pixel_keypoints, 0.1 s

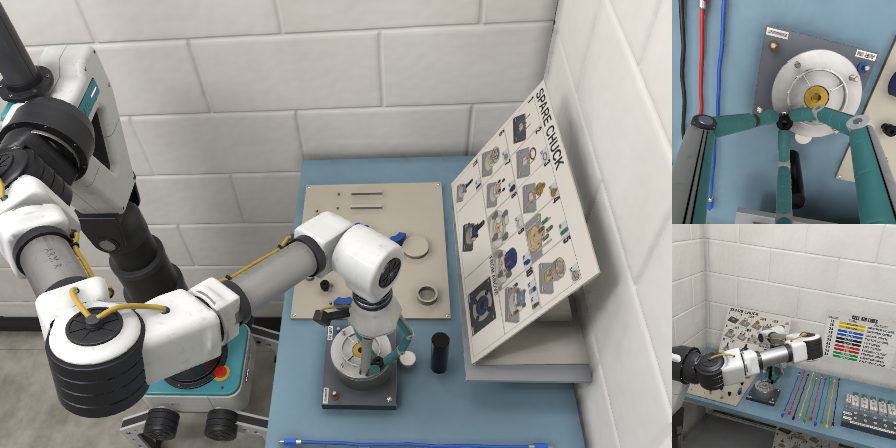R 74 239 1088, 9 65 76, 35 -73 58, 14, tips 0 -13 199, 13 6 199, -12 7 199. Base. Camera 1073, -9 -64 -76

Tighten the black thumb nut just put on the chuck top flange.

R538648500536707506545697494t500514495i481491492m518489492 B500500500
